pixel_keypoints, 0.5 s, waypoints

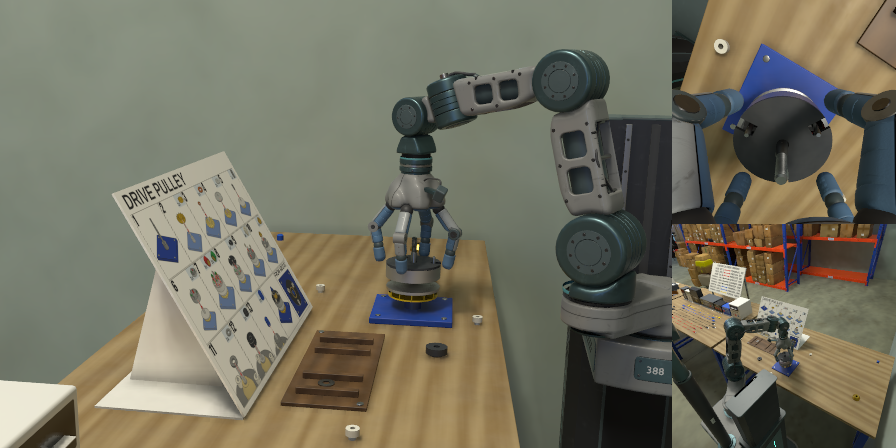R 144 61 1474, -1 98 21, -91 -9 40, 111, tips 0 -65 157, 65 0 157, 0 65 157, -66 0 158. Base. Camera 473, 1 -98 -21

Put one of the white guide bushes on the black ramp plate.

R579395490613496489543487491t500500500i501500500m500500500r500500500 B500500500
